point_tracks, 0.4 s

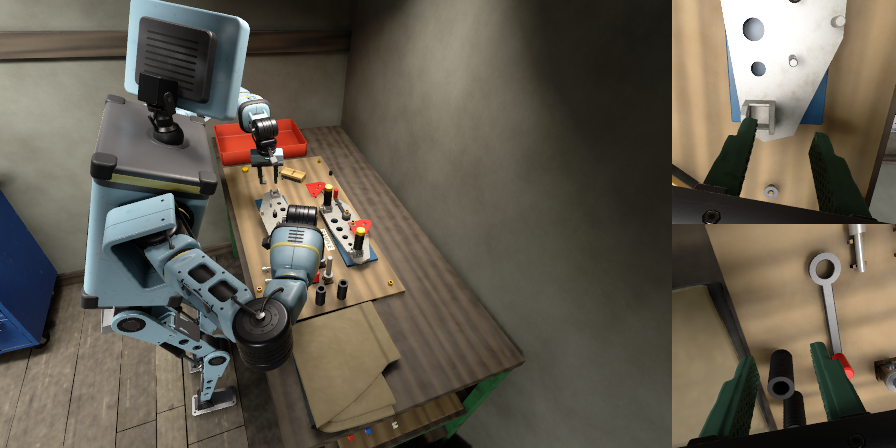R -98 144 972, -8 74 67, -34 -65 68, 41. L -251 -163 1295, -8 74 67, -98 7 -19, 42. Base. Camera 903, 9 -74 -67
0: (300.5, 244.5, 0.892)
1: (302.8, 283.0, 0.951)
2: (296.9, 266.5, 0.993)
10: (265.6, 150.7, 1.215)
11: (259.0, 179.5, 1.289)
12: (275.9, 178.8, 1.301)
base: (0.000, 0.000, 0.000)

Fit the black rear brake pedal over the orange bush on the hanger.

0: (279.5, 244.6, 0.942)
1: (282.9, 281.1, 1.001)
2: (278.1, 265.4, 1.043)
10: (260.8, 132.2, 1.263)
11: (254.8, 159.9, 1.343)
12: (270.7, 161.5, 1.343)
